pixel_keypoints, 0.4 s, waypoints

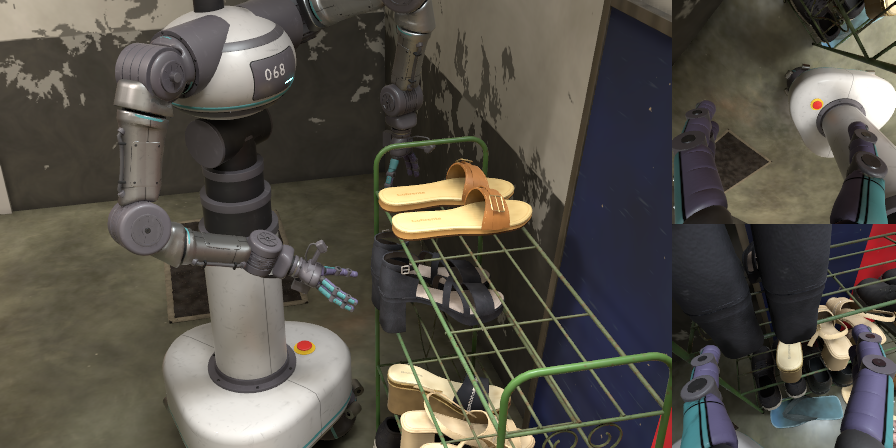R 27 114 1478, 92 37 15, -5 48 -88, 83, tips 0 -50 96, 8 49 97, -8 49 97. L 128 -85 1654, 3 88 48, -57 41 -71, 83, tips 0 50 96, 8 -49 97, -8 -49 97. Camera 1371, -3 -88 -48

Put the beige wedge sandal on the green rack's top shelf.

R455631534i500500500m500500500 L564423531
